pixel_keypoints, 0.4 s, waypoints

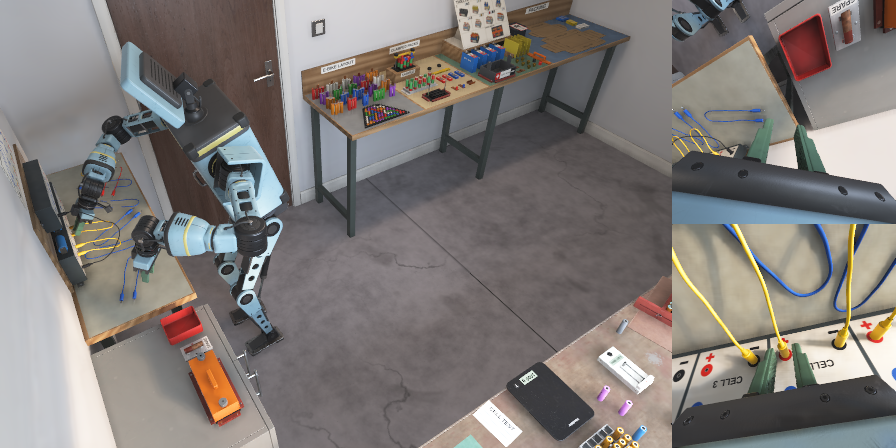R -1060 26 2018, -48 81 34, 53 57 -63, 23. L -612 164 1605, -24 69 68, -11 68 -73, 30. Base. Camera 1432, -2 -73 -68

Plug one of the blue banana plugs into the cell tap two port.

R255455508245492499254499501 L312537500 B500500500
